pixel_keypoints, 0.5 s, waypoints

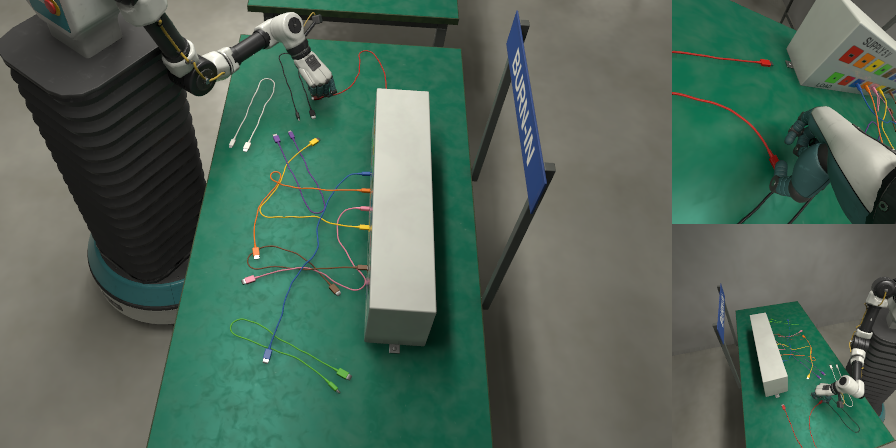R -46 -390 1881, 0 52 86, 75 57 -34, 13, tips 17 27 107, 17 67 108, 6 43 74, -10 40 66, -21 39 60. Base. Camera 1344, 3 -57 -82

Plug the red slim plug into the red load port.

R487261497482302497490303502t500500500i500500500m500500499r500500500l500500500 B500500500
